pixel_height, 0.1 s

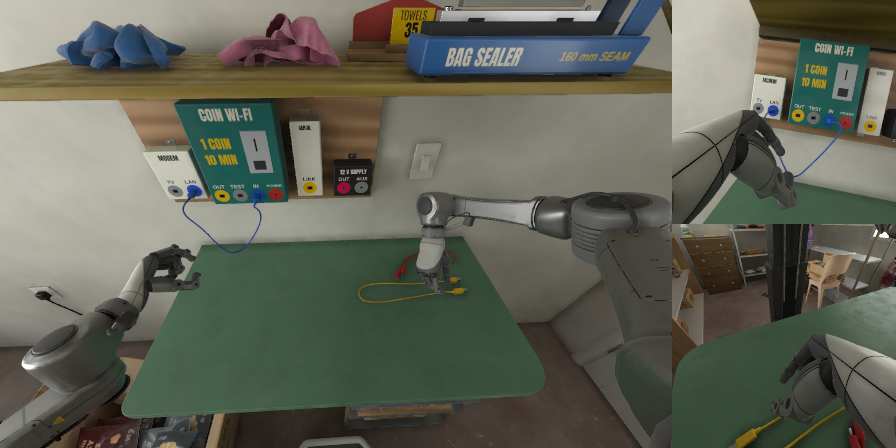R 313 591 391, 50 85 -19, -64 21 -74, 14, tips 15 29 135, 17 72 136, 6 47 80, -11 43 72. L -328 451 347, 55 56 62, 46 42 -79, 14, tips 16 -29 122, 18 -73 123, 7 -47 80, -11 -43 71. Base. Head -3 42. Camera 672, 0 67 74, 100 0 0

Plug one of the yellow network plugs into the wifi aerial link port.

R445286067493475494501t500500500i500500500m500500500r500500500 L201272214476508494501t500500500i500500499m500500499r500500500 B500500500
